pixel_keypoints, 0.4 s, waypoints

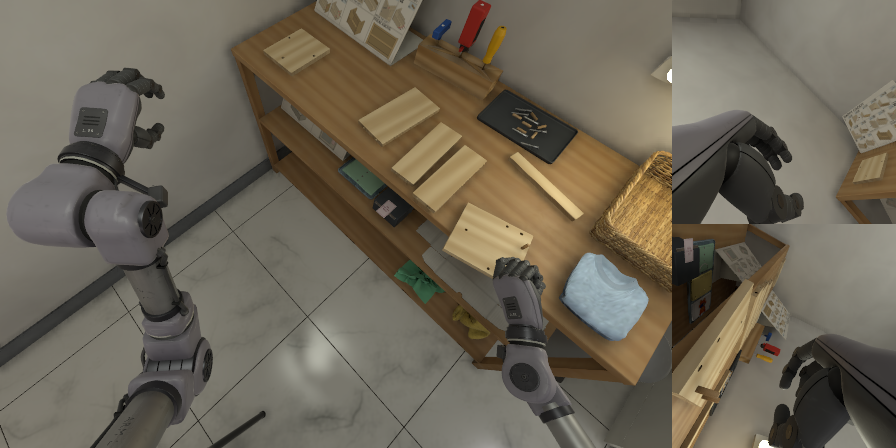R 409 92 623, 72 -55 41, -65 -75 12, 8, tips 16 30 108, 22 62 109, 5 43 74, -11 40 66, -27 38 59. L -293 -183 475, -4 -40 92, -9 92 39, 37, tips 15 -21 124, 23 -73 125, 5 -73 125, -13 -73 121, -33 -73 110. Base. Head 0 66. Camera 1498, 0 -41 -91

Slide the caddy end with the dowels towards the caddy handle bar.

R662619500694568500686557499t500500500i500500500m500500499r500500500l500500500 L270336500322356498317304502t500500500i500500500m500500500r500500501l500500500 B498492495
